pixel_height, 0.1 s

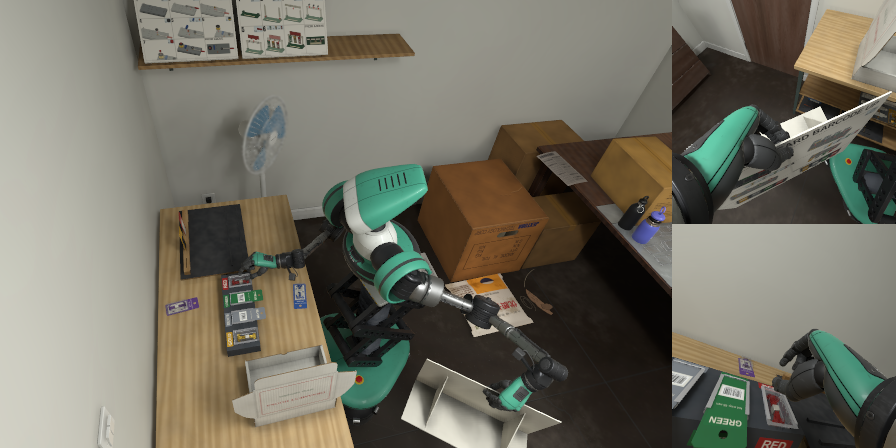R -262 1426 1091, -72 66 -23, -68 -74 2, 10, tips 15 29 124, 16 64 125, 7 44 74, -10 40 66, -21 40 59. L 572 1325 603, -29 83 48, 52 -28 81, 0, tips 15 -40 124, 22 -52 126, 5 -52 125, -13 -51 121, -27 -48 109. Base. Camera 1553, 5 71 70, 100 -7 0

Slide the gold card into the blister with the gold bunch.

R229266155501496485503t500498500i500502500m500500500r500500500l500500499 L488390228500500500500t504473487i498519491m500503499r501502499l501501500
